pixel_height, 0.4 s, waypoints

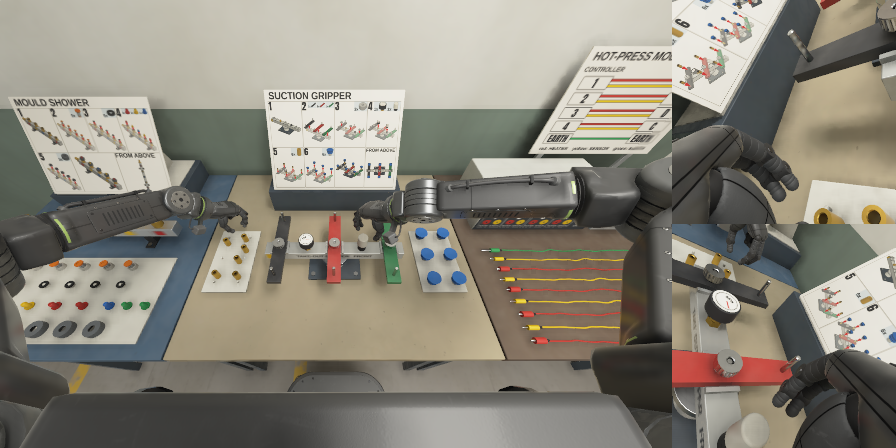R 83 476 343, 0 100 0, -71 0 71, 41, tips 12 13 105, 20 66 106, 5 67 105, -8 34 51, -18 34 47. L -308 561 423, 0 100 -1, -70 0 -71, 24, tips 13 -21 104, 20 -58 105, 5 -58 105, -8 -34 55, -18 -33 50. Base. Head 0 52. Camera 647, 0 79 61, 100 0 0

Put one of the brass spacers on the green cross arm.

R429214211500506500499t501500500i500501500m500499500r500500503l501499503 L239229065501501501504t500502501i500499500m500498501r500500501l501500500 B500500500 E501499
